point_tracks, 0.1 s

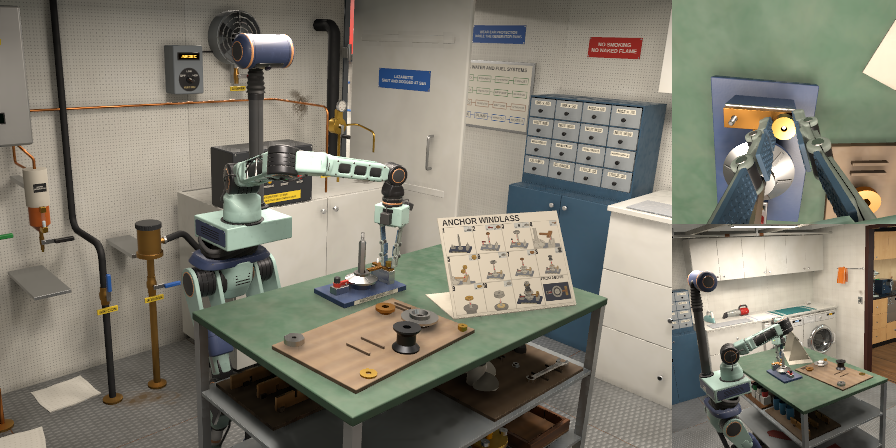R 171 115 2084, -2 96 27, 86 16 -49, 23. Base. Camera 1640, 3 -96 -28
0: (390.3, 222.9, 2.052)
1: (382.6, 257.9, 2.095)
2: (394.7, 260.3, 2.074)
base: (0.000, 0.000, 0.000)

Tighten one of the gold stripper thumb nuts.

0: (389.9, 222.8, 2.052)
1: (386.6, 258.2, 2.092)
2: (390.3, 259.9, 2.076)
